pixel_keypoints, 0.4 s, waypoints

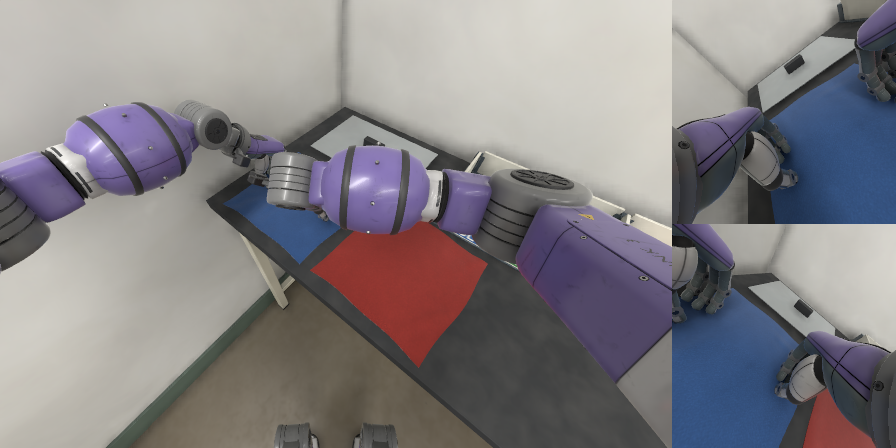R -18 -22 575, -1 58 81, 52 -69 50, 4, tips 15 39 124, 21 58 125, 4 58 125, -13 54 122. L -149 -114 639, 0 58 81, -62 64 -46, 24, tips 15 -22 125, 21 -65 125, 4 -56 125, -13 -53 121. Base. Head 0 54. Camera 468, 0 -58 -81

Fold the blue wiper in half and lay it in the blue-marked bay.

R490421491489486496493478490t500506501i500494501m500501500r500493500 L428364490433433494444421489t500500500i500499500m500508500r500506500 B500500500
